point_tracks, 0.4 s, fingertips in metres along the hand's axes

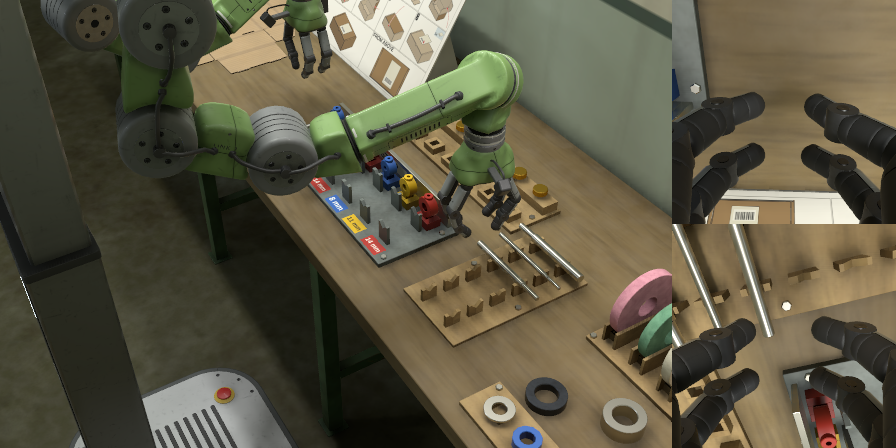R 222 -8 1390, 4 76 65, -96 21 -19, 33, tips 18 -24 146, 18 25 146, -18 24 147, -18 -25 147. L -55 -318 1763, 5 76 65, -48 -55 68, 24, tips 18 20 147, 18 -20 147, -18 -20 147, -18 20 146. Base. Camera 1001, -4 -76 -65
0: (481.4, 156.5, 1.312)
1: (491.7, 214.7, 1.395)
2: (460.1, 221.6, 1.385)
3 thumb: (0.018, -0.024, 0.146)
4 index: (0.018, 0.025, 0.146)
5 middle: (-0.018, 0.024, 0.147)
6 ring: (-0.018, -0.025, 0.147)
10: (303.2, 8.4, 1.686)
11: (302.5, 59.1, 1.778)
12: (312.5, 68.3, 1.748)
13 thumb: (0.018, 0.020, 0.147)
14 index: (0.018, -0.020, 0.147)
15 middle: (-0.018, -0.020, 0.147)
16 ring: (-0.018, 0.020, 0.146)
base: (0.000, 0.000, 0.000)

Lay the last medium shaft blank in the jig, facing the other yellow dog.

0: (515.9, 189.4, 1.287)
1: (523.0, 244.7, 1.374)
2: (494.9, 256.5, 1.356)
5 middle: (-0.018, 0.025, 0.146)
10: (303.4, 8.5, 1.686)
11: (302.6, 59.1, 1.778)
12: (312.7, 68.4, 1.748)
13 thumb: (0.018, 0.019, 0.147)
15 middle: (-0.018, -0.021, 0.147)
